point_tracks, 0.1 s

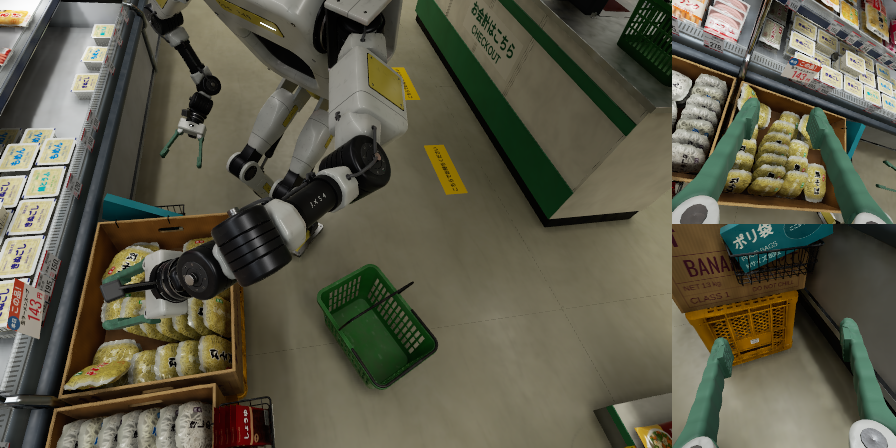R -605 -251 1456, -23 95 -23, -95 -27 -16, 124. L -379 135 644, -83 30 47, -18 -94 29, 56. Camera 1561, 11 -59 -80
0: (190.0, 131.4, 1.483)
1: (198.8, 164.2, 1.467)
2: (161.3, 153.3, 1.444)
10: (157.7, 285.9, 0.588)
11: (115.3, 279.3, 0.655)
12: (115.7, 323.6, 0.633)

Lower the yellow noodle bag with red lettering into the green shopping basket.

0: (190.9, 135.2, 1.498)
1: (199.7, 167.6, 1.482)
2: (162.6, 156.9, 1.460)
10: (161.1, 291.3, 0.603)
11: (119.2, 284.3, 0.670)
12: (119.7, 327.8, 0.648)
